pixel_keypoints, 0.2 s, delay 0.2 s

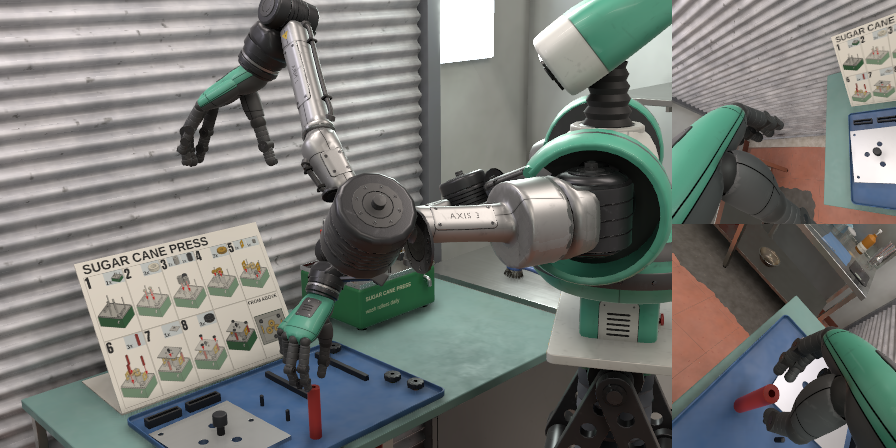R -40 261 1404, 4 96 26, -58 24 -78, 36, tips 15 21 125, 24 72 126, 7 72 125, -10 41 66, -22 39 59. L -148 -97 1180, 4 96 26, 94 5 -33, 96, tips 15 12 123, 21 -106 124, 4 -106 125, -13 -107 122, -28 -104 102. Base. Camera 739, -4 -96 -26

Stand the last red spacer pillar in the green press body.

R473651505482741501469754510t500508500i500489500m499493500r500500500l500500500 L391272500 B500500500
